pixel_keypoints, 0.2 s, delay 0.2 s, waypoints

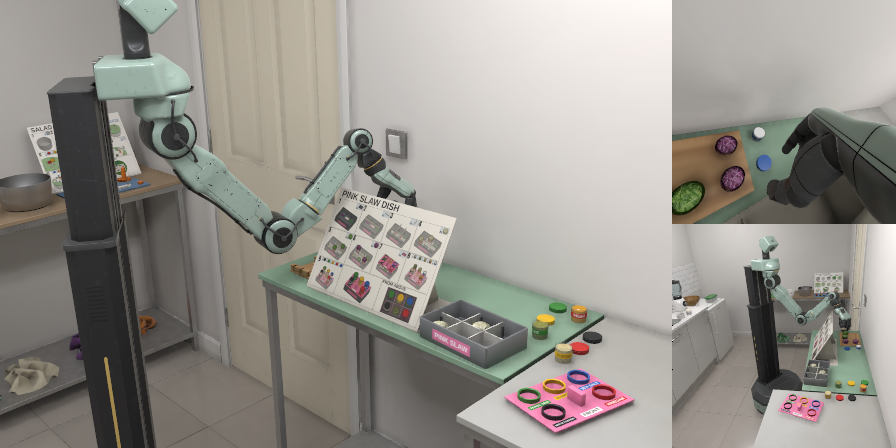R 174 -11 2200, -5 93 36, 99 9 -9, 31, tips 19 22 148, 20 91 150, 8 52 89, -13 49 79. Base. Camera 891, -4 -94 -33

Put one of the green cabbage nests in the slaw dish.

R538444539532501537545501536t500500500i500500500m500500500r500500500 B499500500
